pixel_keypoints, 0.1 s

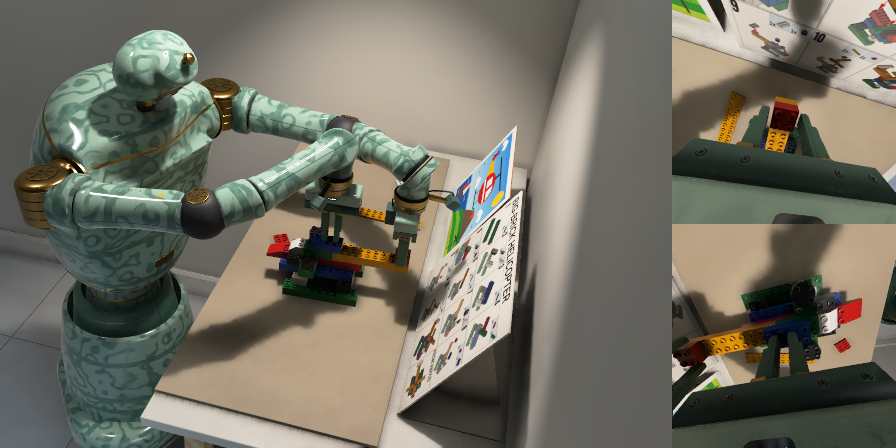R -11 22 1538, -7 80 60, -98 -16 10, 13. L 139 60 1532, -7 80 60, -18 58 -79, 40. Base. Camera 1084, 7 -80 -60

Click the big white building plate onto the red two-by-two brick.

R498450505503523504484518505 L573472500565555500568529500 B500500500
